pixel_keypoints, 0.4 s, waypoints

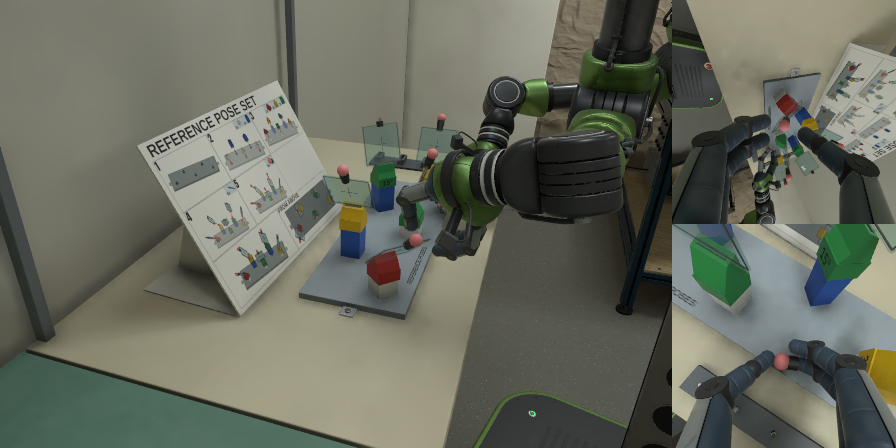R 217 -47 1167, -61 71 35, -27 -61 75, 18, tips 0 -19 145, 12 14 145, -12 19 146. L 121 11 741, -23 43 87, -85 -53 4, 29, tips 0 24 145, 12 -22 147, -12 -23 147. Base. Camera 550, 0 -88 -47

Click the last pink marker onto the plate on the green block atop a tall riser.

R629402520596477511589468499t500504499i500500500m500494498 L631444500573494500608527500t500500500i500500500m500500500 B500500500
